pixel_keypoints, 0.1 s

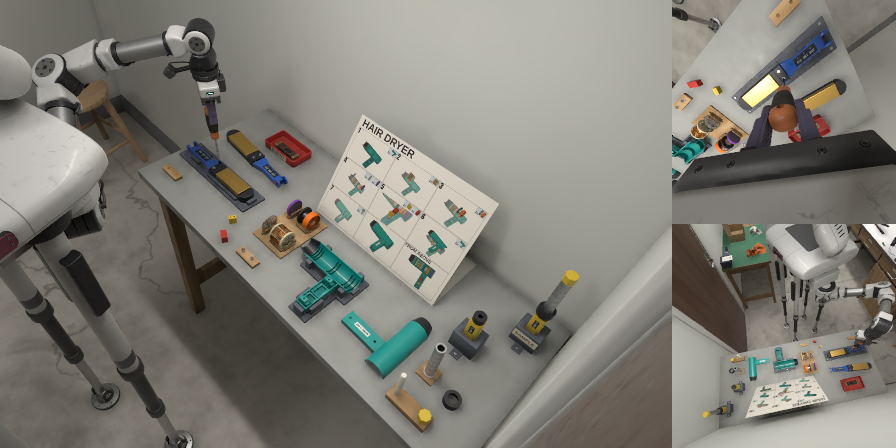R -332 -290 1306, -6 65 76, -32 -73 60, 31. Base. Camera 1021, 7 -66 -75

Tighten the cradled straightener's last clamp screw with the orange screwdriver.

R370276499378343501374329497 B500500500
